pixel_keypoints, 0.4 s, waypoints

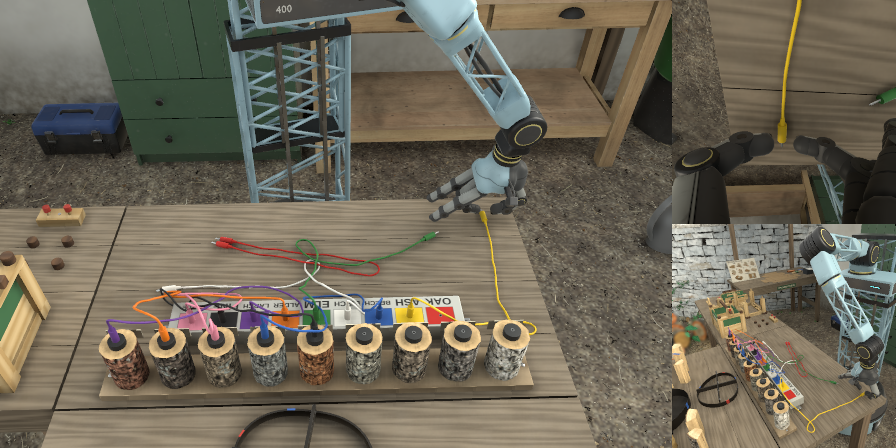R 350 -30 1375, -6 63 77, -100 -2 -7, 23, tips 0 -24 158, 30 125 157, 0 22 160, -30 123 159. Camera 1751, -1 -73 -69

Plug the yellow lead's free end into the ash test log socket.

R658440513654491512636491512t500500500i500500500m500501500r500502498
